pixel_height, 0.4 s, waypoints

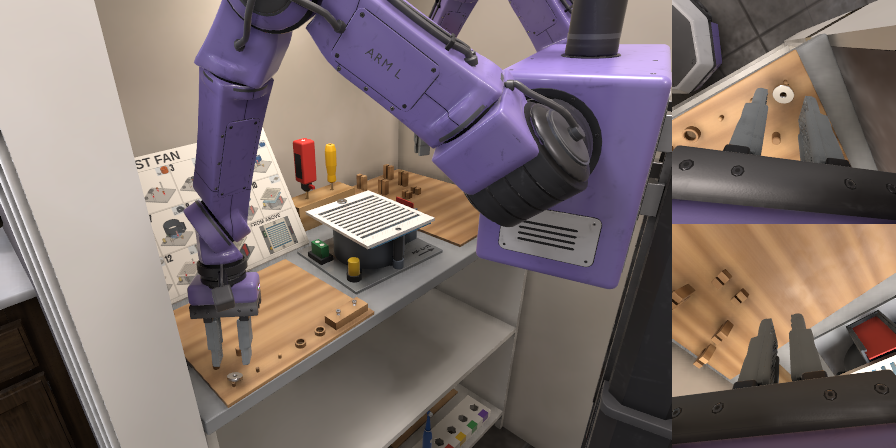R 207 348 1135, 0 100 1, 23 1 -97, 16. L -180 466 525, -2 98 -17, -100 -3 -6, 33. Base. Camera 522, -2 44 90, 100 5 0

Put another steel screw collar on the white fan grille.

R421148174 L234357045481528499500 B500500500
